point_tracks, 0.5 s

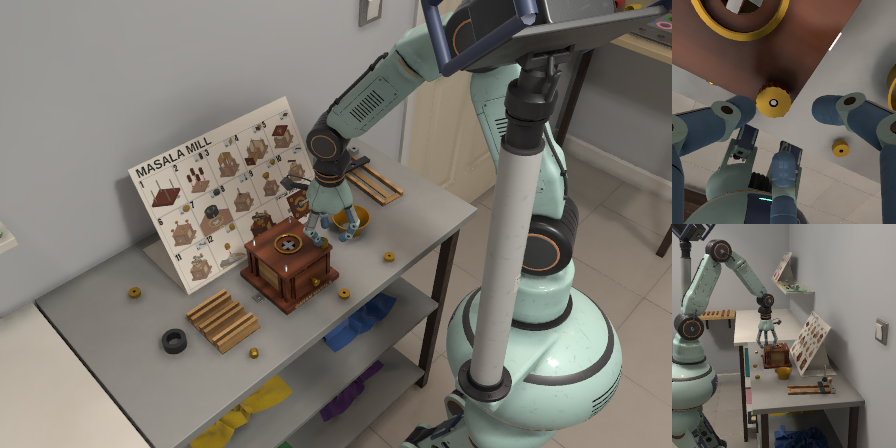R -15 19 1312, -2 73 69, 71 -47 52, 44, tips 0 -30 147, 26 15 146, -26 15 147. Base. Camera 1049, 2 -73 -68
0: (328.6, 188.8, 1.230)
1: (317.0, 239.1, 1.296)
2: (338.4, 224.7, 1.329)
3: (0.000, -0.030, 0.147)
4: (0.026, 0.015, 0.146)
5: (-0.026, 0.015, 0.147)
base: (0.000, 0.000, 0.000)

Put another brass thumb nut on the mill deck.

0: (360.6, 179.8, 1.246)
1: (358.2, 233.7, 1.304)
2: (358.1, 212.5, 1.352)
3: (0.000, -0.031, 0.147)
4: (0.027, 0.016, 0.146)
5: (-0.027, 0.015, 0.147)
